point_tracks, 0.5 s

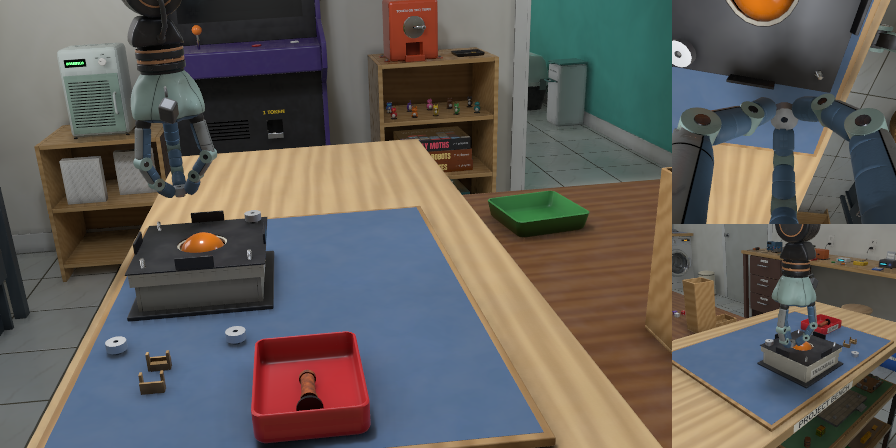R -209 -53 945, 6 93 35, -96 -4 27, 16, tips 0 -15 146, 14 8 146, -14 8 146. Base. Camera 388, -6 -94 -35
0: (164.9, 93.0, 0.903)
1: (190.4, 183.2, 0.940)
2: (166.1, 182.6, 0.950)
3: (0.000, -0.015, 0.146)
4: (0.014, 0.008, 0.146)
5: (-0.014, 0.008, 0.146)
base: (0.000, 0.000, 0.000)

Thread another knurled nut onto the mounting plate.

0: (141.8, 100.5, 0.884)
1: (164.3, 191.4, 0.926)
2: (147.8, 192.7, 0.925)
3: (0.000, -0.008, 0.143)
4: (0.005, 0.003, 0.141)
5: (-0.004, 0.002, 0.141)
